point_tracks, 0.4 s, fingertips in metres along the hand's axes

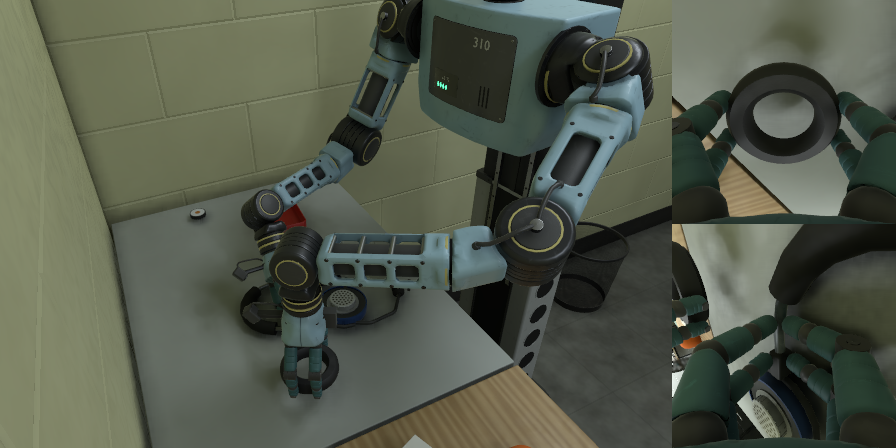R -74 179 965, 32 93 -15, -28 24 93, 3, tips 19 -13 131, 19 6 130, -19 9 129, -19 -18 131. L -44 228 825, 4 82 57, 7 -57 82, 81, tips 18 49 131, 19 -49 132, -19 -49 132, -19 49 132. Base. Camera 705, -3 -83 -56
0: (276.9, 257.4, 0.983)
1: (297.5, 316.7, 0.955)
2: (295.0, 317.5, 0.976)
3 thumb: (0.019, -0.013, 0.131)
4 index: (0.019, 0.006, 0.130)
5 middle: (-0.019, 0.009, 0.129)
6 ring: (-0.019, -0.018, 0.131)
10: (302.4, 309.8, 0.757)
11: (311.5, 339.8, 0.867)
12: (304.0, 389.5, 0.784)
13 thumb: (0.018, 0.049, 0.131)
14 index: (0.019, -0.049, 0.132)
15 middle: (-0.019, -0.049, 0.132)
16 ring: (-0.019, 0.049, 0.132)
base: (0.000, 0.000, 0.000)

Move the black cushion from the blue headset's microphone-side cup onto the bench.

0: (277.6, 259.8, 0.985)
1: (298.0, 319.1, 0.959)
2: (295.8, 319.7, 0.978)
3 thumb: (0.019, -0.006, 0.129)
4 index: (0.019, 0.002, 0.128)
5 middle: (-0.019, 0.006, 0.128)
6 ring: (-0.019, -0.008, 0.128)
10: (302.3, 328.8, 0.778)
11: (314.5, 360.2, 0.879)
12: (298.6, 401.4, 0.811)
13 thumb: (0.018, 0.041, 0.132)
14 index: (0.020, -0.038, 0.133)
15 middle: (-0.018, -0.037, 0.132)
16 ring: (-0.018, 0.038, 0.133)
